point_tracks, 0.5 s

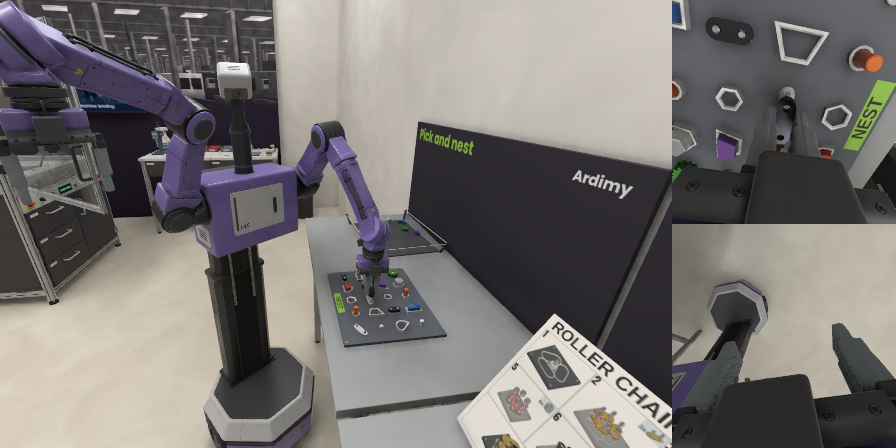R -436 -57 495, -2 92 39, -71 26 -65, 94. L 114 214 995, -2 92 39, -99 5 -15, 17. Base. Camera 1515, 1 -92 -39
0: (42.0, 109.7, 0.449)
1: (110.0, 181.9, 0.533)
2: (19.9, 195.1, 0.458)
10: (372.0, 256.1, 0.949)
11: (364.2, 288.6, 0.993)
12: (375.2, 287.8, 0.998)
base: (0.000, 0.000, 0.000)

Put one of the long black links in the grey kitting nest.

0: (41.7, 109.8, 0.449)
1: (109.8, 181.9, 0.533)
2: (19.8, 195.1, 0.458)
10: (371.4, 260.4, 0.955)
11: (366.3, 292.4, 1.000)
12: (372.2, 291.9, 1.003)
